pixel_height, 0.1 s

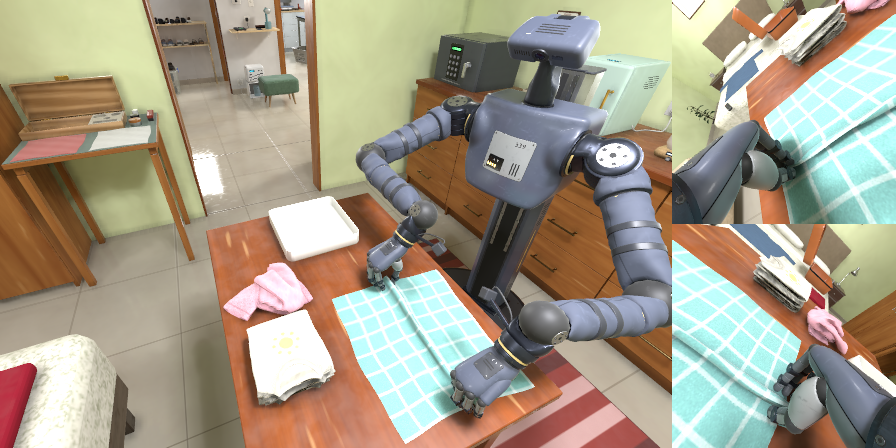R 124 665 611, 0 100 -1, -93 0 -38, 18, tips 15 14 124, 21 47 124, 4 48 124, -12 47 122, -28 49 109. L 249 663 319, 0 100 0, 92 0 38, 0, tips 15 -35 126, 21 -49 125, 4 -49 126, -12 -46 122, -28 -49 110. Base. Camera 679, 0 60 80, 100 0 0

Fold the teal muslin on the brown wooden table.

R381286007500500500483t501522497i499495498m500499499r500501500l500500500 L460395010500500500500t503475491i499512495m501506497r500500500l500500500 B500500500
